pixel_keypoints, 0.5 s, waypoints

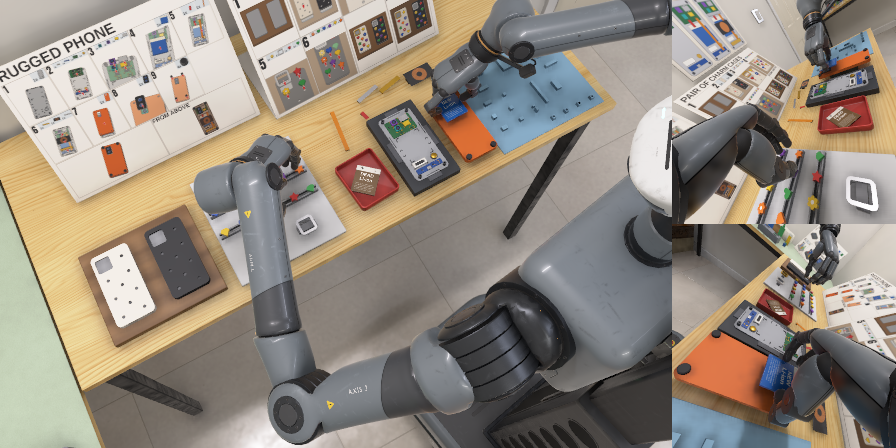R 233 -246 1277, 4 38 93, -94 33 -10, 26, tips 17 18 108, 27 77 109, 6 45 64, -14 43 57. L -94 -97 1170, 15 24 96, -37 91 -17, 21, tips 17 -28 123, 25 -66 125, 6 -65 125, -14 -66 121. Base. Camera 1147, -3 -38 -93

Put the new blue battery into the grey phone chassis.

R585320484586365485571373486t501510498i499490497m500500500r500500501 L433388500445438499454405500t500500500i500500500m500500500r500500500 B500500500
